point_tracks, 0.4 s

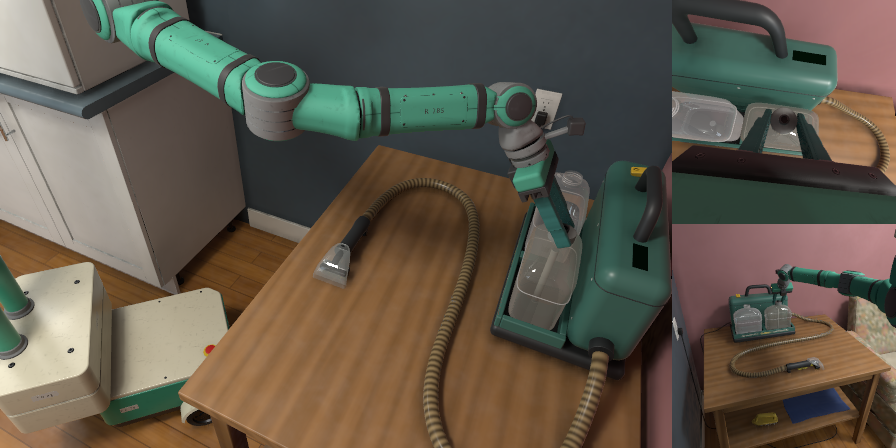R 430 15 907, 51 79 34, -45 58 -68, 46. Camera 1535, 1 -76 -65
0: (539.8, 178.6, 0.866)
1: (565.3, 221.0, 0.929)
2: (561.0, 241.6, 0.884)

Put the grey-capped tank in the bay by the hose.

0: (540.0, 178.8, 0.866)
1: (566.5, 215.9, 0.941)
2: (559.9, 247.9, 0.872)
